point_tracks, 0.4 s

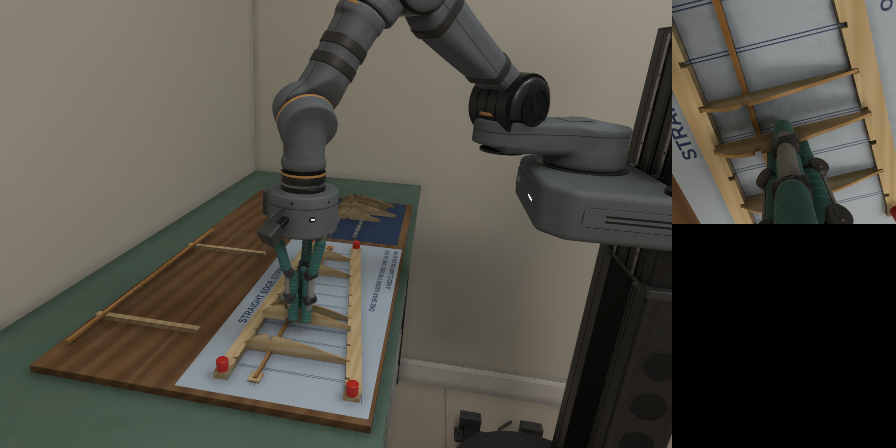R -54 136 748, -4 94 34, 95 -7 31, 8. Base. Camera 1224, 4 -94 -34
0: (301.2, 238.6, 0.707)
1: (291.0, 312.0, 0.744)
2: (308.4, 309.8, 0.752)
base: (0.000, 0.000, 0.000)

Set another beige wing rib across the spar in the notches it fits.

0: (300.4, 242.6, 0.710)
1: (290.6, 315.6, 0.746)
2: (307.3, 313.4, 0.754)
